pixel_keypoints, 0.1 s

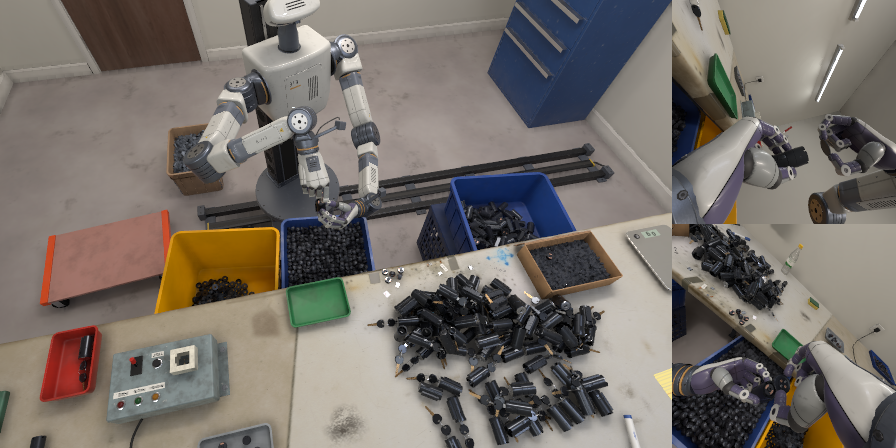R -47 -87 1083, -2 55 83, 30 80 -52, 13, tips 18 27 107, 18 65 108, 7 45 64, -10 43 57, -22 42 52. L -40 -52 1143, -82 -34 -46, 4 -83 55, 21, tips 14 -31 126, 23 -67 125, 4 -67 124, -10 -35 101, -21 -38 54. Base. Camera 1808, 2 -55 -83

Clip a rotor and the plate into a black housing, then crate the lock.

R483414502483451498484459505t500502499i500495498m500500501r500500500l501499500 L517493500487468496486479503t503466486i499515496m501514494r500500500l500500500 B500500500
